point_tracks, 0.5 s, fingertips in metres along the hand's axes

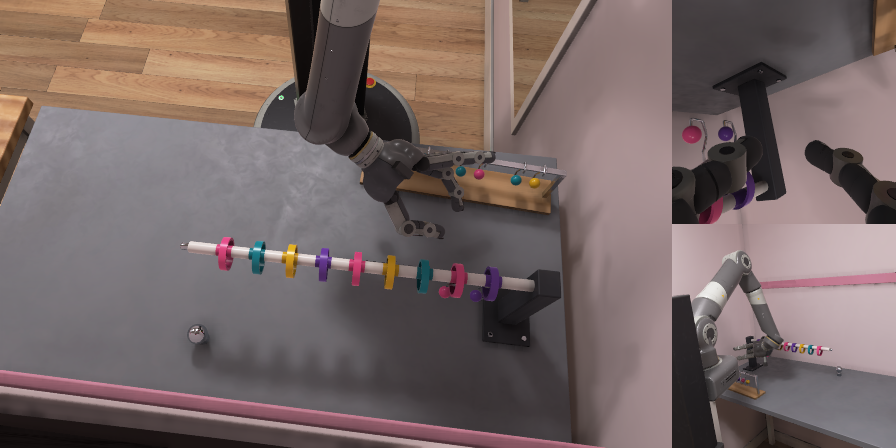R 194 -16 900, 76 57 31, 59 -81 6, 35, tips 0 -30 176, 30 124 158, 0 28 178, -30 123 158. Base. Camera 1784, 0 -38 -92
0: (395.0, 173.8, 0.863)
1: (434.4, 226.5, 0.898)
2: (451.9, 201.9, 0.901)
3 thumb: (0.000, -0.030, 0.176)
4 index: (0.030, 0.124, 0.158)
5 middle: (0.000, 0.028, 0.178)
6 ring: (-0.030, 0.123, 0.158)
base: (0.000, 0.000, 0.000)

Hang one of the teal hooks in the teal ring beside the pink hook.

0: (419.6, 160.0, 0.835)
1: (452.9, 199.4, 0.912)
2: (462.2, 171.4, 0.916)
4 index: (0.030, 0.125, 0.157)
6 ring: (-0.030, 0.124, 0.157)
